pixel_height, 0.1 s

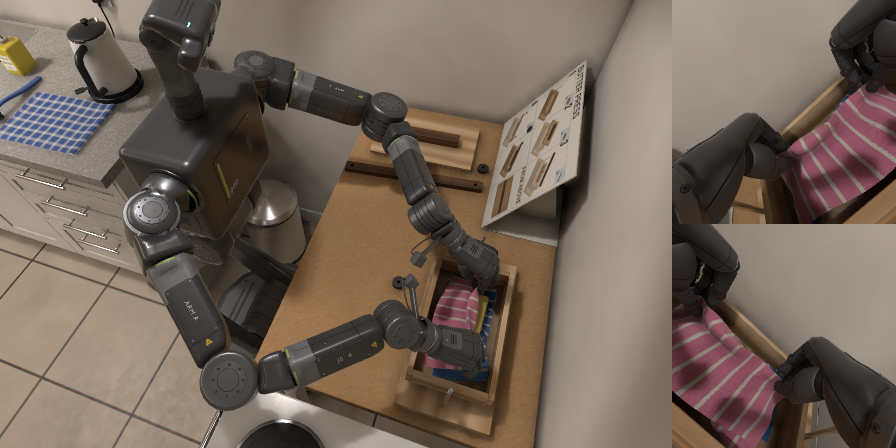R 207 961 337, 25 97 -3, 96 -25 -13, 0, tips 14 39 125, 21 53 126, 3 52 127, -12 47 122, -27 49 109. L 264 961 495, 21 97 -13, -82 25 51, 0, tips 15 -38 125, 21 -51 126, 4 -49 126, -13 -47 122, -28 -49 109. Base. Camera 1045, -5 81 58, 100 6 0

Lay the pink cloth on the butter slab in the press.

R470359070500500499500t502518493i499488495m501493496r500500500l500500500 L484291071499500499501t502481493i499513495m501507497r500500500l500500500 B500500500
